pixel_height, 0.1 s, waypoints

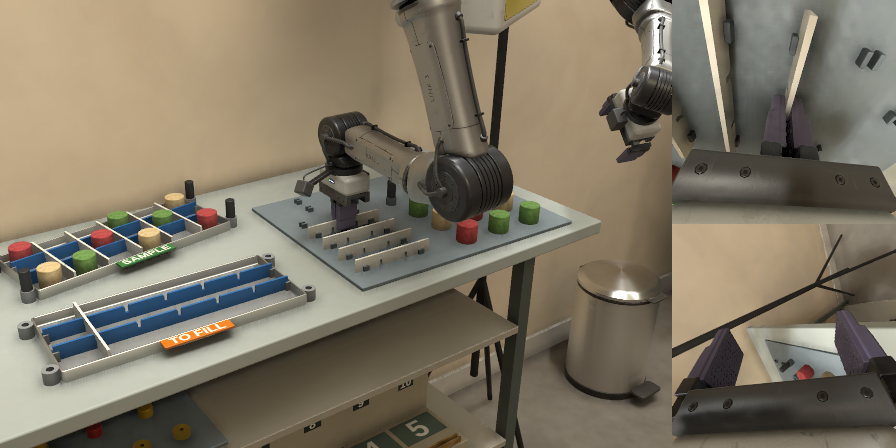R 560 485 1491, -7 69 72, 23 71 -67, 94. L 15 617 1364, 0 100 0, -54 0 84, 3. Base. Camera 644, 0 42 91, 100 0 0

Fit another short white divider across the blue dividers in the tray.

R618132160 L338207057500500500497 B500500500
